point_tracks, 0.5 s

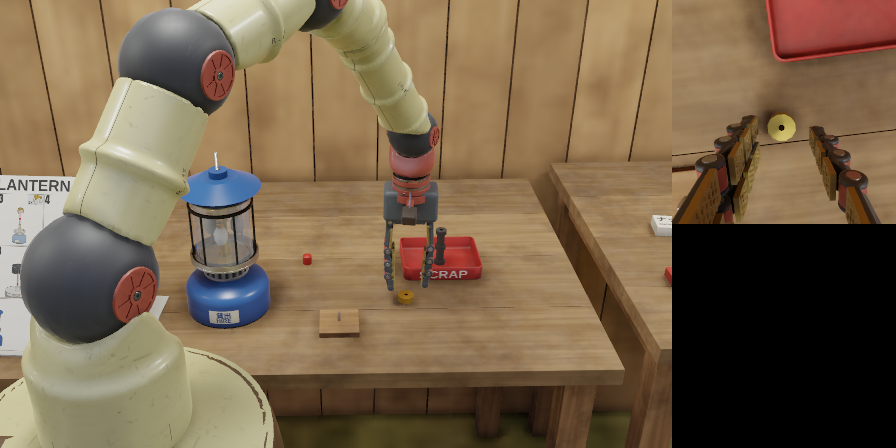R 130 92 1429, 2 87 49, 100 2 -7, 47. Base. Camera 825, -1 -88 -48
0: (409.1, 215.8, 1.371)
1: (388.6, 273.7, 1.432)
2: (425.7, 274.7, 1.427)
base: (0.000, 0.000, 0.000)

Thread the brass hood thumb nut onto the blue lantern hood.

0: (407.5, 215.2, 1.372)
1: (387.1, 273.1, 1.433)
2: (424.2, 274.1, 1.428)
